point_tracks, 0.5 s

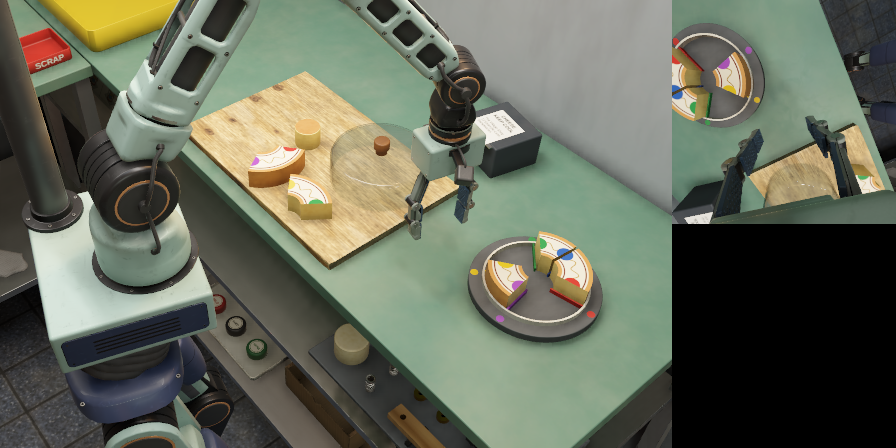R 168 -9 1325, 0 70 71, -90 31 -30, 76. Base. Camera 1054, 1 -70 -71
0: (444.7, 162.3, 1.239)
1: (462.7, 208.8, 1.339)
2: (412.0, 226.6, 1.310)
base: (0.000, 0.000, 0.000)

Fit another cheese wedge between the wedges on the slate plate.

0: (367.8, 133.8, 1.286)
1: (387.3, 177.7, 1.392)
2: (342.3, 200.2, 1.352)
